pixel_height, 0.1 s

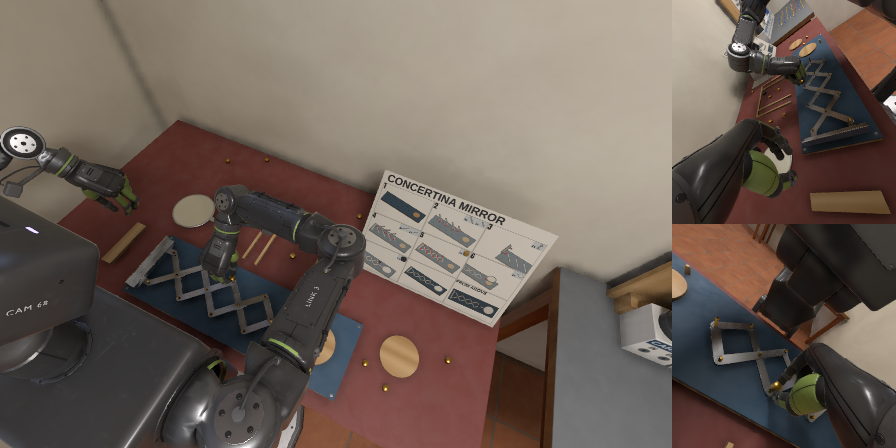R -235 776 331, -1 100 -3, -41 -3 -91, 2, tips 15 34 125, 16 58 126, 7 44 67, -10 41 60, -21 40 54. L -512 679 468, 1 100 0, -100 1 7, 22, tips 15 -29 124, 24 -65 125, 6 -66 125, -10 -40 66, -22 -39 60. Base. Camera 838, 5 84 54, 100 -6 0

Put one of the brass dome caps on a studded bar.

R228275058500500500498t500506499i501494498m500500500r500500500l501500500 L120207159500500500501t500500500i500500500m500500500r500500500l500500500 B500500500
